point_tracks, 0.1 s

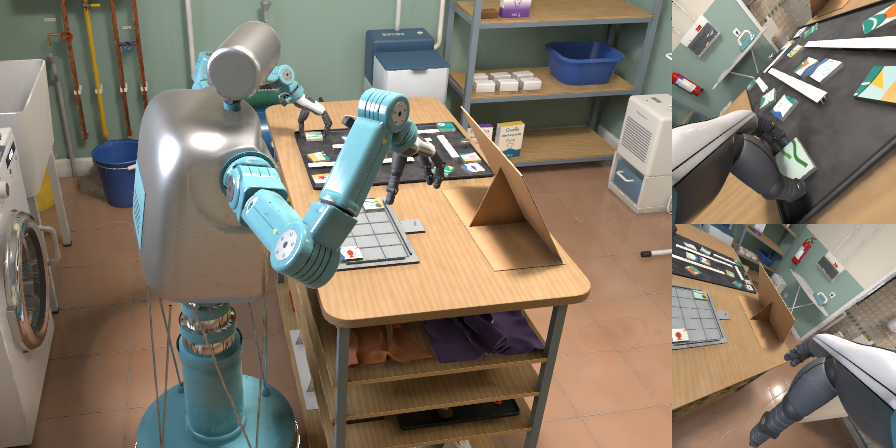R 146 -67 1449, -2 86 51, 75 -33 57, 96, tips 15 -12 123, 21 106 124, 4 106 125. L -73 -300 2490, -2 86 52, -99 6 -13, 51, tips 15 -13 125, 24 -79 125, 6 -80 125. Base. Camera 1050, 2 -86 -52
0: (415.5, 131.0, 1.388)
1: (389.4, 197.5, 1.416)
2: (431.4, 179.5, 1.482)
3: (0.015, -0.012, 0.123)
4: (0.021, 0.106, 0.124)
5: (0.004, 0.106, 0.125)
10: (312.9, 98.4, 2.428)
11: (302.2, 133.0, 2.486)
12: (323.5, 132.0, 2.495)
13: (0.015, -0.013, 0.125)
14: (0.024, -0.079, 0.125)
15: (0.006, -0.080, 0.125)
base: (0.000, 0.000, 0.000)

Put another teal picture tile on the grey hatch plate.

0: (415.7, 130.9, 1.388)
1: (389.6, 197.3, 1.417)
2: (431.5, 179.3, 1.483)
10: (313.0, 98.2, 2.427)
11: (304.8, 132.7, 2.486)
12: (321.4, 131.9, 2.493)
13: (0.016, -0.024, 0.124)
14: (0.023, -0.073, 0.125)
15: (0.006, -0.074, 0.124)
